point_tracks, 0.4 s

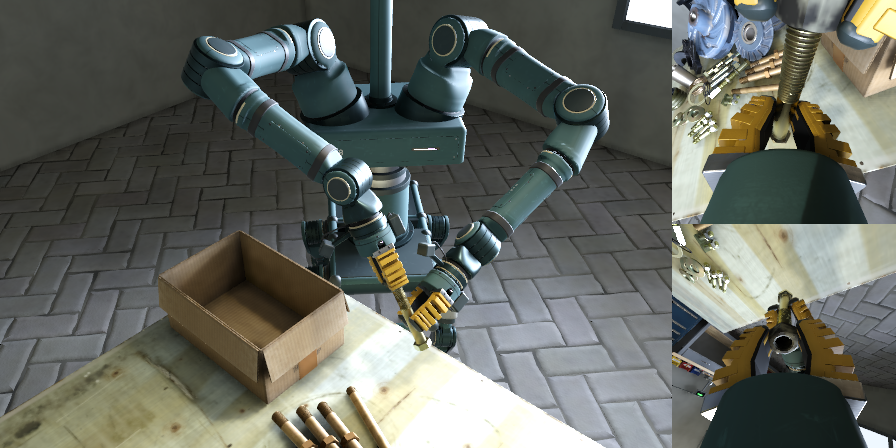R 101 99 1146, 41 88 23, -25 -13 96, 28. L 142 176 1169, -66 70 -27, -41 -5 91, 16. Camera 933, -3 -82 -57
0: (364.3, 219.0, 1.118)
1: (395.7, 280.6, 1.123)
2: (386.8, 274.8, 1.169)
10: (452.3, 271.8, 1.201)
11: (407.2, 316.9, 1.186)
12: (417.5, 320.6, 1.152)

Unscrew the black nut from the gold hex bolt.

0: (364.3, 219.0, 1.118)
1: (406.3, 275.0, 1.125)
2: (376.5, 280.2, 1.166)
10: (452.4, 271.3, 1.201)
11: (408.6, 316.8, 1.181)
12: (416.3, 319.5, 1.157)
